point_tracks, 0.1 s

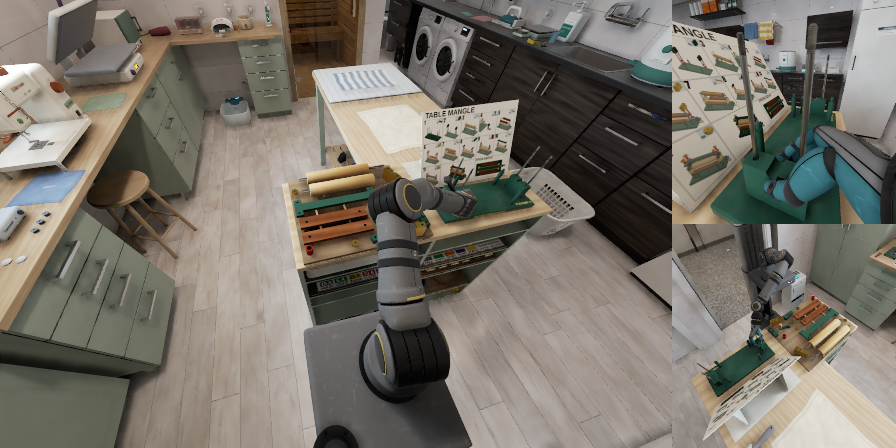R 432 -108 862, -16 -10 98, 97 -20 14, 19, tips 13 22 104, 17 53 105, 4 53 106. Base. Head -13 52. Camera 684, 0 -62 -79
0: (475.2, 193.0, 0.745)
1: (446.1, 194.9, 0.860)
2: (455.4, 193.0, 0.865)
3: (0.013, 0.022, 0.104)
4: (0.017, 0.053, 0.105)
5: (0.004, 0.053, 0.106)
base: (0.000, 0.000, 0.000)
head: (-0.229, 0.906)

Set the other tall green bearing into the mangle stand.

0: (475.0, 193.5, 0.745)
1: (447.8, 194.9, 0.861)
2: (453.5, 193.7, 0.865)
3: (0.016, 0.043, 0.097)
4: (0.017, 0.039, 0.100)
5: (0.004, 0.046, 0.103)
head: (-0.230, 0.906)
